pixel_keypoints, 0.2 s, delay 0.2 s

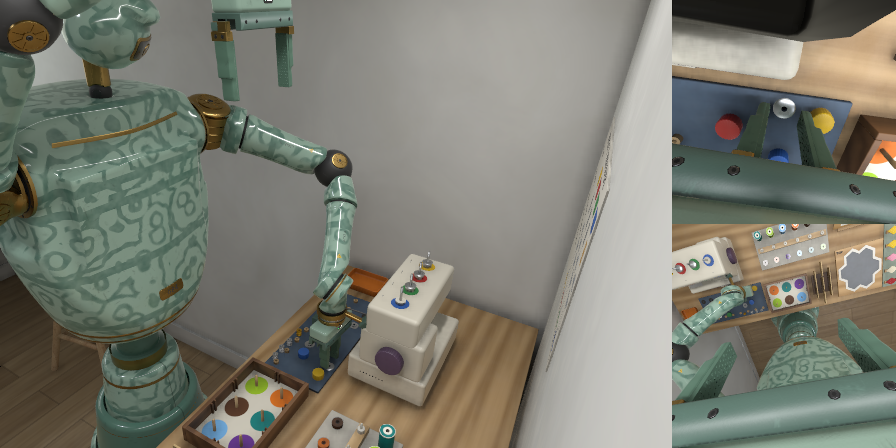R -107 -196 652, 1 90 44, -50 38 -78, 110. L -15 323 1122, -4 89 46, -55 36 -75, 31. Base. Camera 847, 4 -88 -46

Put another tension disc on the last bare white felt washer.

L495650509487717508499698508 B500500500
